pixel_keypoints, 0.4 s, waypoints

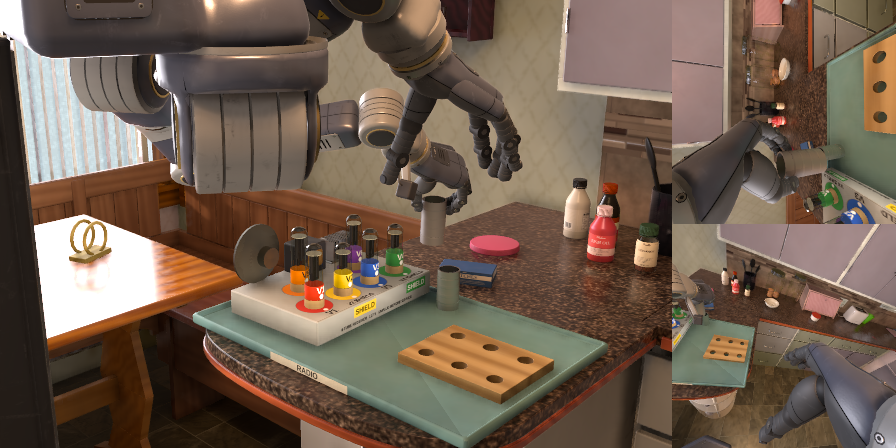R 107 -58 827, -10 85 52, 91 -14 39, 96, tips 15 -12 123, 21 106 124, 4 106 125, -13 107 122, -28 104 102. L 165 -32 1346, -7 54 84, -99 4 -11, 34, tips 15 -20 124, 24 -69 126, 6 -69 125, -10 -42 56, -22 -42 51. Base. Camera 603, 0 -95 -30

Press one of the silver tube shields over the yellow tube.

R624246500t500500500 L540395543503463525522458536t501479495i498511497m500510496r500500500l500500500 B500500500
